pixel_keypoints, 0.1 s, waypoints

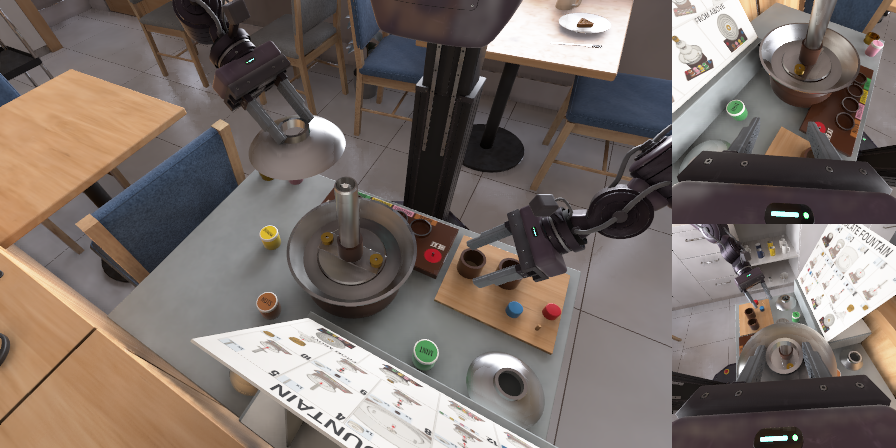R -69 -157 549, 63 76 16, -65 63 -43, 51. L 249 66 603, -66 40 63, 10 -79 61, 67. Base. Camera 1455, -8 -61 -79

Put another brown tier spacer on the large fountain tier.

R447292426514371431490404434 L737500636665524601686579607 B500500500
